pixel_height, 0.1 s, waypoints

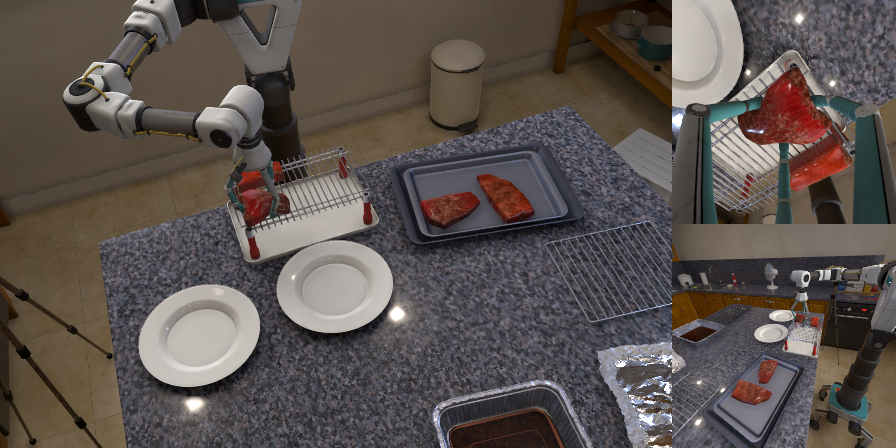R -256 1137 1136, 0 100 0, -66 0 75, 65, tips 0 -37 199, 35 21 199, -33 19 199. Base. Camera 1258, -5 73 68, 100 7 0

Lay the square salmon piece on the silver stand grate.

R262205122500500500490t500503499i495496499m504497499 B500500500
